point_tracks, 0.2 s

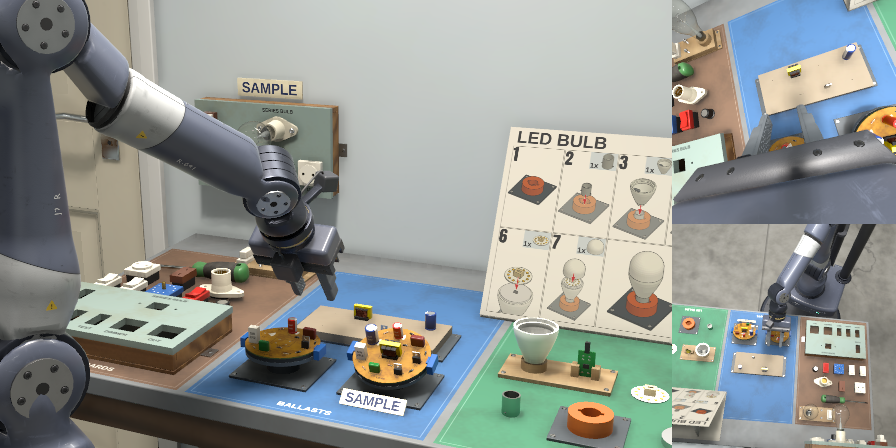R -29 87 1319, 23 62 75, 92 12 -38, 39. Camera 561, -1 -96 -29
0: (290.4, 233.3, 1.228)
1: (294.4, 283.4, 1.330)
2: (333.0, 289.8, 1.308)

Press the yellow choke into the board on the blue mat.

0: (319.4, 227.4, 1.267)
1: (320.4, 276.2, 1.369)
2: (360.0, 282.5, 1.346)
